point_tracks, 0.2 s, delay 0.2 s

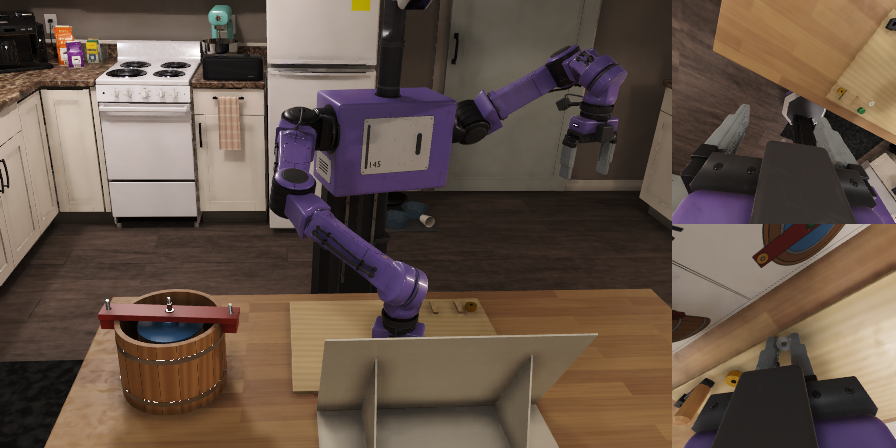R 116 302 1262, -3 91 41, -96 -13 23, 21. L 560 -122 1448, -3 91 41, -93 13 -35, 94. Base. Camera 1695, 3 -91 -41
0: (398.1, 325.2, 1.212)
1: (404.2, 378.6, 1.257)
2: (383.9, 374.7, 1.267)
10: (593.7, 117.1, 1.398)
11: (562.8, 171.5, 1.428)
12: (603.0, 166.6, 1.468)
base: (0.000, 0.000, 0.000)

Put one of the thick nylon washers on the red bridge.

0: (386.2, 311.9, 1.201)
1: (391.0, 366.5, 1.246)
2: (374.0, 362.4, 1.256)
10: (593.5, 117.1, 1.398)
11: (562.7, 171.6, 1.428)
12: (602.8, 166.7, 1.467)
